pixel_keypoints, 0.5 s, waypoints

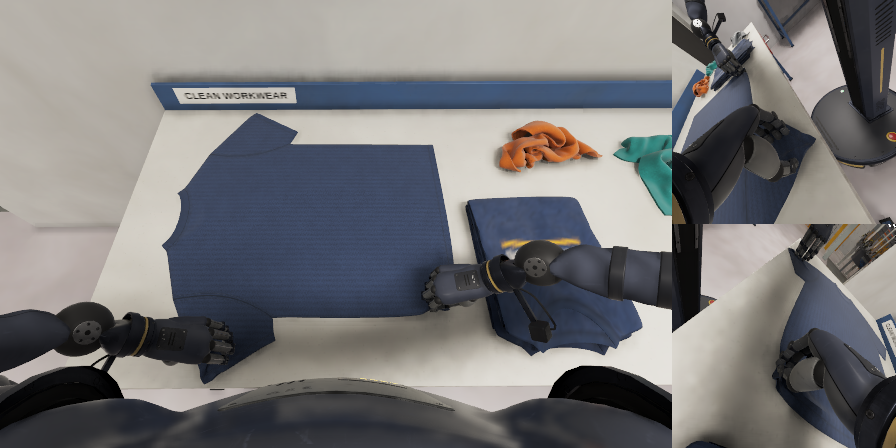R 223 173 656, 0 50 87, -100 0 0, 0, tips 15 49 120, 21 58 125, 4 56 124, -12 52 122, -28 54 109. L -245 255 594, 5 50 87, -100 2 4, 40, tips 15 -19 124, 21 -75 125, 4 -75 125, -13 -75 122, -28 -77 110. Base. Head 0 60. Camera 1470, 0 -50 -87

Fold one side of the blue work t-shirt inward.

R623593502608620502598620502t506526483i498478490m501492496r500501500l500500500 L342682502353696502392696501t500507500i500492500m500492500r500493500l500494500
